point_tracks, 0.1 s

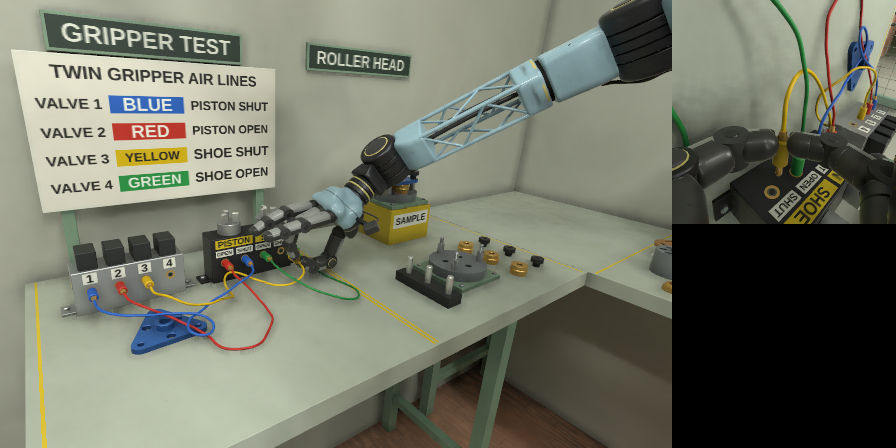R -79 72 781, -66 73 -18, -47 -59 -66, 6, tips 0 -17 157, 30 108 170, 0 12 159, -30 94 176. Camera 369, 5 -94 -33
0: (335.0, 215.3, 0.803)
1: (297.8, 263.6, 0.789)
2: (290.7, 256.7, 0.772)
3: (0.000, -0.017, 0.157)
4: (0.030, 0.108, 0.170)
5: (0.000, 0.012, 0.159)
6: (-0.030, 0.094, 0.176)

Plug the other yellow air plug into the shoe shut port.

0: (331.2, 216.3, 0.812)
1: (293.5, 263.3, 0.797)
2: (288.0, 257.9, 0.784)
3: (0.000, -0.004, 0.150)
5: (0.000, -0.008, 0.147)
